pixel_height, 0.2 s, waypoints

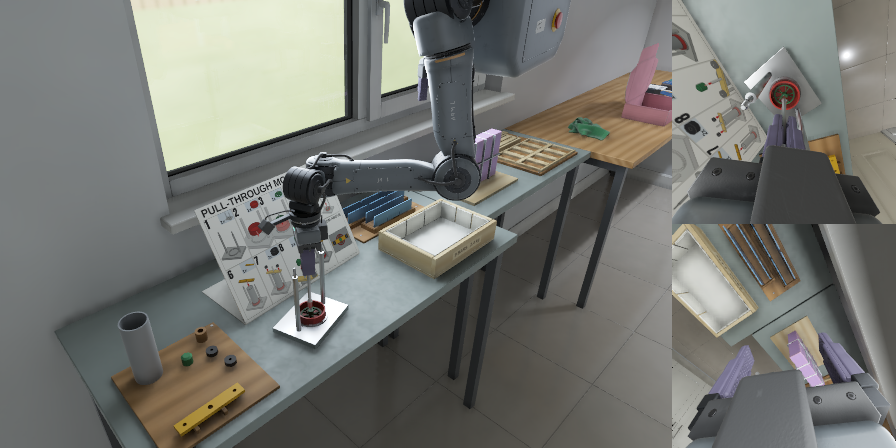R 290 445 1514, 0 100 0, -36 0 93, 94. L -76 647 906, 0 100 0, 21 0 -98, 7. Base. Camera 799, -1 51 86, 100 2 0

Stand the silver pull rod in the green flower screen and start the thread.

R430100354 L307268148500500500493 B500500500
